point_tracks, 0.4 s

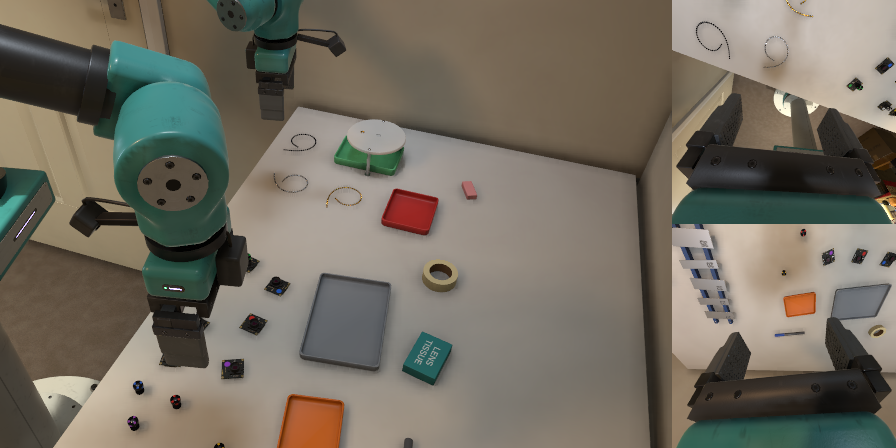R -131 85 599, -3 74 67, 10 -67 74, 94. L -101 -221 1063, -3 74 67, -10 67 -74, 94. Camera 765, 3 -74 -67
0: (183.5, 218.4, 0.518)
1: (183.9, 358.1, 0.557)
2: (215.0, 267.5, 0.641)
10: (274.3, 30.0, 0.982)
11: (271.1, 113.4, 1.021)
12: (282.5, 79.5, 1.105)

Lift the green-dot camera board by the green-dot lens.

0: (186.1, 215.1, 0.529)
1: (193.2, 333.4, 0.584)
2: (211.1, 279.5, 0.635)
